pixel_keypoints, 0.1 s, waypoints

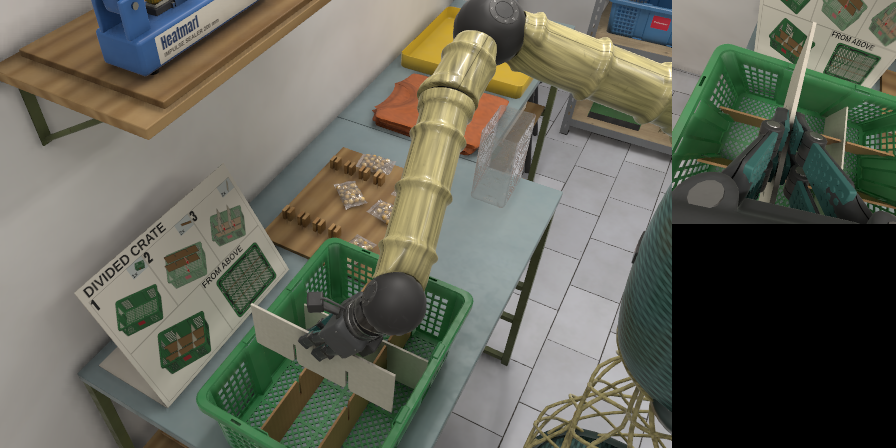R -32 196 1049, -48 38 79, 51 -61 61, 3. Camera 1134, -2 -71 -70

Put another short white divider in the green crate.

R515678540478709538484697535
